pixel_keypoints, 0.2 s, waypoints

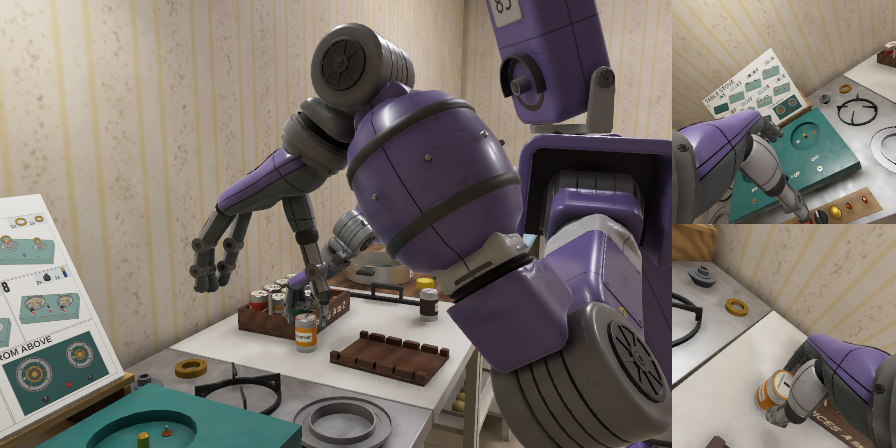R -63 204 1088, 1 99 17, -93 -6 37, 38, tips 15 10 124, 15 82 125, 6 44 74, -10 40 66. L -68 58 516, 0 98 17, 93 6 -36, 96, tips 15 12 123, 21 -106 124, 4 -106 125, -13 -107 122. Base. Camera 1292, -1 -98 -17

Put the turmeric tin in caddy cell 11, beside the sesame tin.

R468560500481645501458640499t500506500i500495500m500500500r500500500 L428406500 B500500500
